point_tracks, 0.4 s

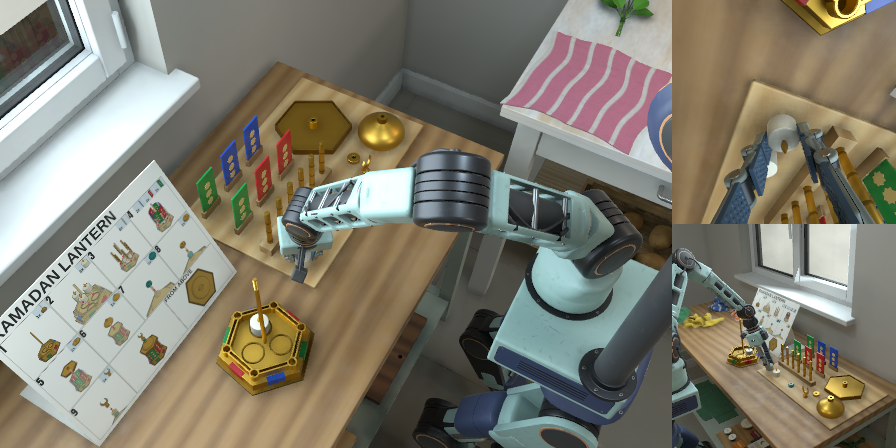R -67 59 1429, -7 28 96, -99 12 -10, 34. Base. Camera 1242, 1 -59 -81
0: (303.5, 236.7, 1.314)
1: (315.2, 250.3, 1.432)
2: (288.8, 253.7, 1.426)
base: (0.000, 0.000, 0.000)

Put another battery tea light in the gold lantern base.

0: (304.8, 255.5, 1.258)
1: (316.7, 268.6, 1.375)
2: (294.0, 270.0, 1.373)
